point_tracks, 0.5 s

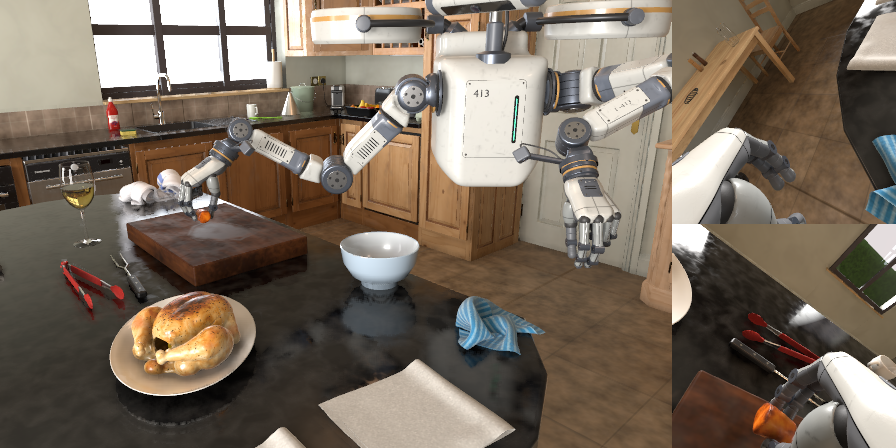R -326 -24 1298, -6 96 28, -87 9 -49, 22, tips 15 23 125, 24 61 125, 6 60 125, -10 42 56, -22 41 51. L 432 57 965, 2 95 30, -3 -30 95, 29, tips 15 -25 124, 23 -69 125, 7 -69 125, -10 -40 66, -21 -39 60. Camera 511, -2 -95 -31
0: (198.3, 163.5, 1.265)
1: (207.7, 212.2, 1.309)
2: (190.3, 213.7, 1.288)
3: (0.015, 0.023, 0.125)
4: (0.024, 0.061, 0.125)
5: (0.006, 0.060, 0.125)
6: (-0.010, 0.042, 0.056)
7: (-0.022, 0.041, 0.051)
10: (585.3, 189.4, 0.928)
11: (570.9, 250.1, 0.988)
12: (583.4, 259.9, 0.941)
13: (0.015, -0.025, 0.124)
14: (0.023, -0.069, 0.125)
15: (0.007, -0.069, 0.125)
16: (-0.010, -0.040, 0.066)
17: (-0.021, -0.039, 0.060)

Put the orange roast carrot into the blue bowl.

0: (225.2, 161.8, 1.225)
1: (232.5, 211.7, 1.270)
2: (223.4, 214.1, 1.249)
3: (0.016, 0.036, 0.122)
4: (0.023, 0.056, 0.123)
5: (0.006, 0.052, 0.122)
6: (-0.011, 0.042, 0.057)
10: (585.5, 189.4, 0.929)
11: (571.0, 250.0, 0.988)
12: (583.7, 259.9, 0.941)
13: (0.015, -0.024, 0.124)
